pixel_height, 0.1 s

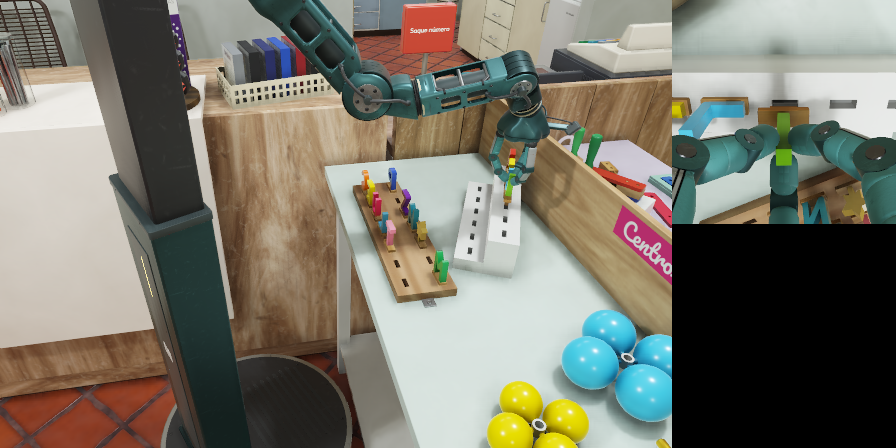R 369 519 934, 0 100 0, -74 0 -67, 8, tips 0 -13 152, 11 6 152, -11 6 151. Base. Camera 677, 0 56 83, 100 1 0

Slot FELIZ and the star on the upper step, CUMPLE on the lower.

R512177156500501499492t500506497i493494495m505497497 B500500500
